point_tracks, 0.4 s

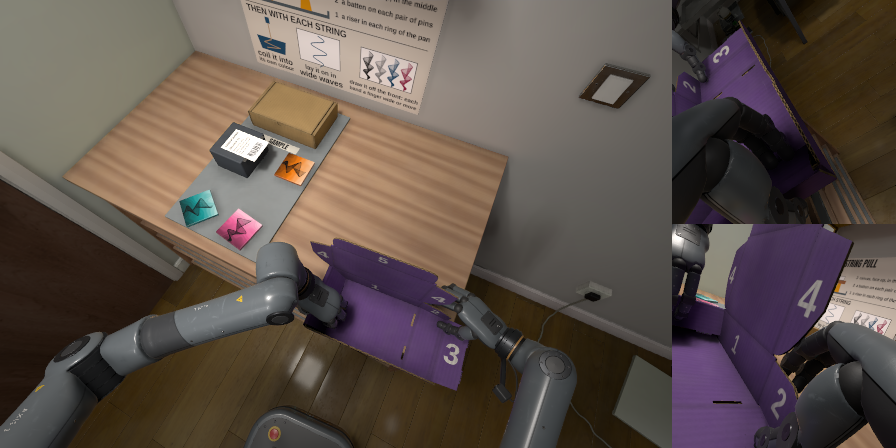R 234 203 722, -51 11 85, -41 -90 -13, 48, tips 20 17 123, 27 82 125, 6 80 125, -15 75 121. L -45 203 720, -17 37 91, -92 -40 -1, 38, tips 17 -23 123, 26 -75 124, 6 -79 124, -15 -79 121. Base. Camera 1636, -3 -45 -89
0: (485.5, 319.6, 0.619)
1: (442.8, 324.6, 0.726)
2: (431.9, 298.9, 0.717)
3: (0.020, 0.017, 0.123)
4: (0.027, 0.082, 0.125)
5: (0.006, 0.080, 0.125)
6: (-0.015, 0.075, 0.121)
10: (322.4, 304.6, 0.610)
11: (303.5, 306.8, 0.719)
12: (326.9, 316.9, 0.720)
13: (0.017, -0.023, 0.123)
14: (0.026, -0.075, 0.124)
15: (0.006, -0.079, 0.124)
16: (-0.015, -0.079, 0.121)
base: (0.000, 0.000, 0.000)

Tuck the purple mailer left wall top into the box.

0: (484.5, 319.9, 0.624)
1: (443.4, 327.7, 0.731)
2: (430.1, 296.7, 0.721)
3: (0.016, 0.010, 0.123)
4: (0.026, 0.083, 0.124)
5: (0.006, 0.083, 0.124)
6: (-0.015, 0.080, 0.121)
10: (331.3, 309.1, 0.623)
11: (306.4, 308.1, 0.728)
12: (326.1, 317.1, 0.735)
13: (0.017, -0.026, 0.122)
14: (0.026, -0.071, 0.124)
15: (0.006, -0.075, 0.124)
16: (-0.015, -0.078, 0.121)
